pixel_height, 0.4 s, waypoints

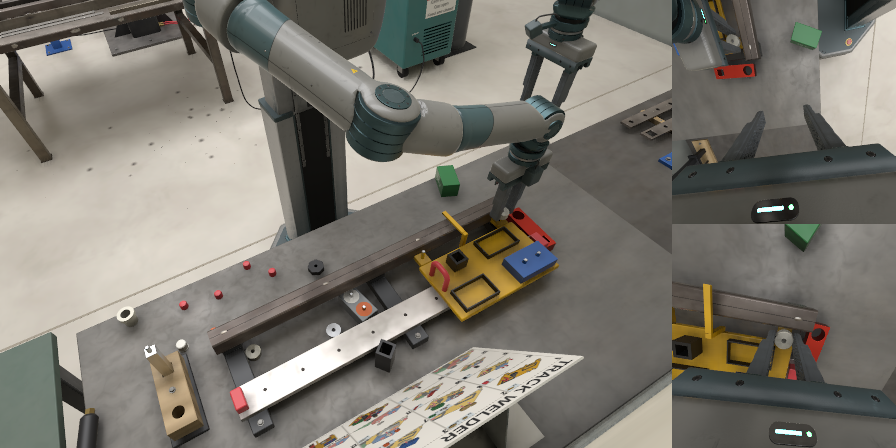R 356 746 670, -1 100 1, 86 1 50, 31. L 443 577 844, 0 100 0, -48 0 88, 69. Base. Camera 835, -4 76 65, 100 5 0

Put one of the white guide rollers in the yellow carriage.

R499215071499501499490 L537104258500500500500 B500500500
